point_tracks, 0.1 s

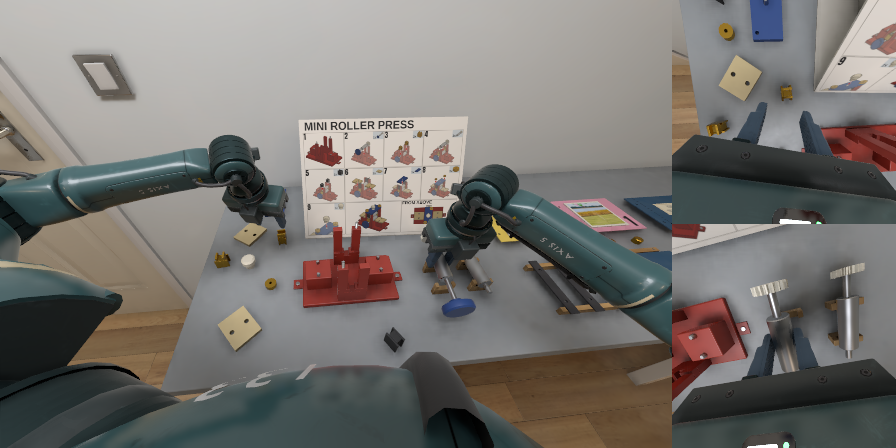R 224 79 530, -2 62 78, 100 -6 8, 27. L -152 -7 568, 4 44 90, 99 12 -10, 47. Base. Camera 496, 0 -72 -70
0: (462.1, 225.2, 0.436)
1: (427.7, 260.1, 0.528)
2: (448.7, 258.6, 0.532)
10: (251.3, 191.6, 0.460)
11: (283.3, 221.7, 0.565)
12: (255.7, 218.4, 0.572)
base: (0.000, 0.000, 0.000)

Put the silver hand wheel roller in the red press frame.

0: (453.4, 212.9, 0.403)
1: (422.0, 246.7, 0.503)
2: (431.5, 246.1, 0.505)
10: (251.2, 191.6, 0.460)
11: (283.2, 221.8, 0.564)
12: (255.6, 218.4, 0.571)
